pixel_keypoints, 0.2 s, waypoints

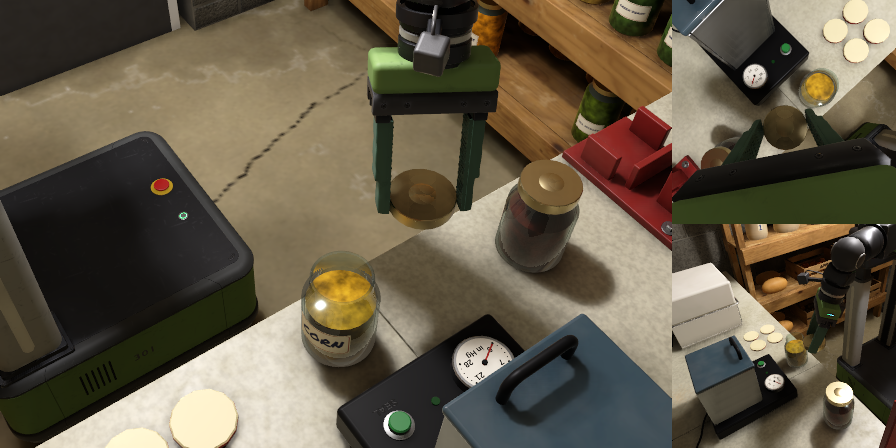R 85 -27 785, -1 85 52, -100 4 -7, 68. Camera 759, 3 -62 -78

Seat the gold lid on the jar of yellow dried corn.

R545319467589478481514508464
